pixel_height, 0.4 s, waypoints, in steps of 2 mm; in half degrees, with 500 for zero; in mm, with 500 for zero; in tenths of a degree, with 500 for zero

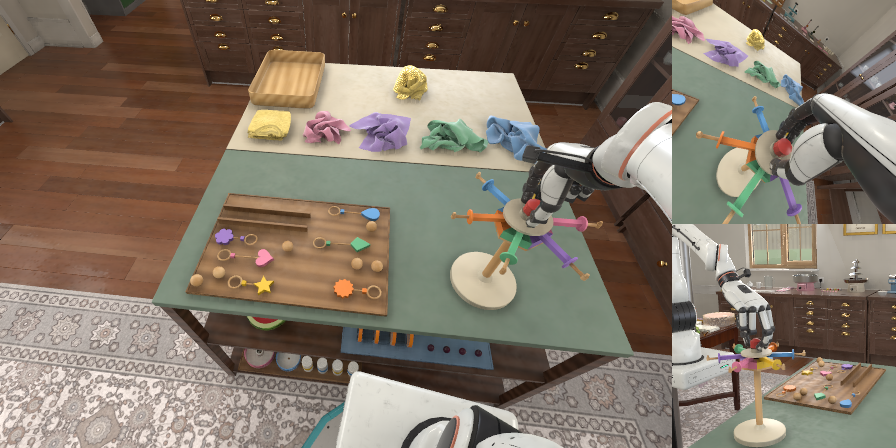R 395 500 431, 0 100 0, 37 0 93, 39, tips 21 37 176, 34 96 178, 9 97 177, -14 58 93, -30 56 84. Base. Camera 1588, 0 79 62, 100 0 0

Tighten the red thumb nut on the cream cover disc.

R534207544501459500499t500500500i500500500m500500500r500500500l500500500 B500500500
